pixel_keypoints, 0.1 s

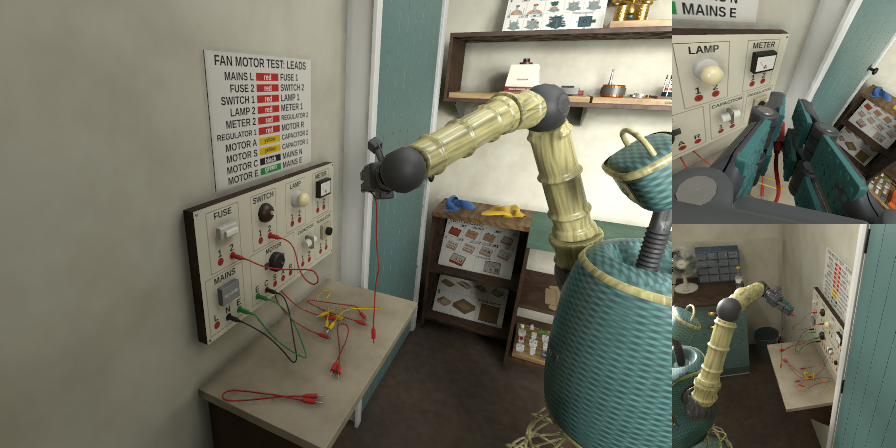R 82 -105 982, -20 -1 98, 98 -5 20, 11. Base. Camera 1500, 2 -94 -34

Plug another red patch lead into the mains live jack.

R547428500527436501537435499 B500500500
